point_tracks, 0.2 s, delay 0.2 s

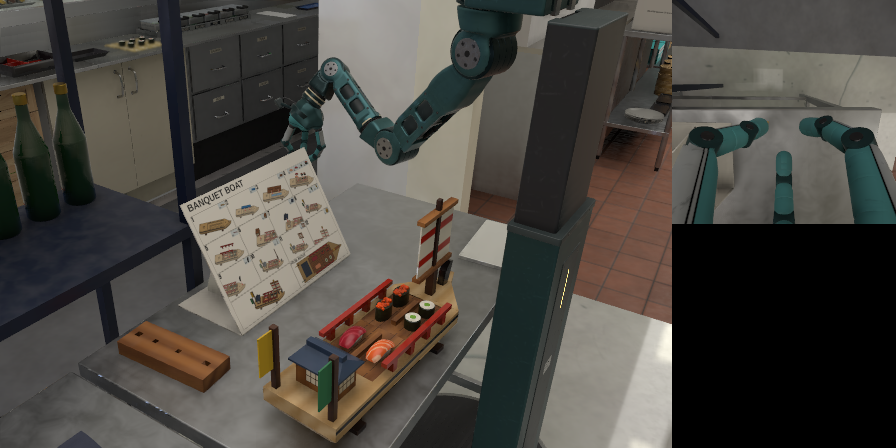R -91 -197 1748, -12 78 61, 87 -21 44, 38, tips 0 -28 152, 24 14 153, -23 14 153. Base. Camera 831, 2 -89 -46
0: (306.0, 113.3, 1.675)
1: (292.5, 153.5, 1.735)
2: (311.4, 150.2, 1.761)
3: (0.000, -0.028, 0.152)
4: (0.024, 0.014, 0.153)
5: (-0.023, 0.014, 0.153)
base: (0.000, 0.000, 0.000)

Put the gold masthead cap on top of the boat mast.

0: (309.3, 151.4, 1.710)
1: (298.9, 192.7, 1.758)
2: (318.3, 189.6, 1.779)
3: (0.000, -0.028, 0.153)
4: (0.023, 0.013, 0.153)
5: (-0.024, 0.014, 0.153)
